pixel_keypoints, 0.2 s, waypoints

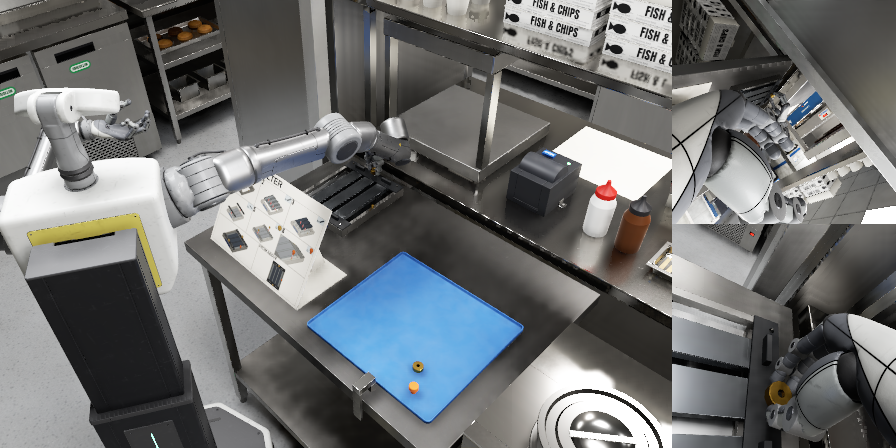R 134 -185 2044, 5 76 64, -38 -58 72, 19, tips 16 33 134, 26 69 135, 7 68 135, -11 46 60. L -615 -354 1853, 74 -57 -34, -65 -49 -59, 50, tips 13 -17 134, 26 -84 135, 7 -84 135, -11 -44 71. Base. Camera 2113, -5 -76 -65

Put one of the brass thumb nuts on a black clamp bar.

R538373500539420503537415498t500521493i497487496m500494498r500499500 L278364500t500500500i500499500m500499500r500500500 B500500500
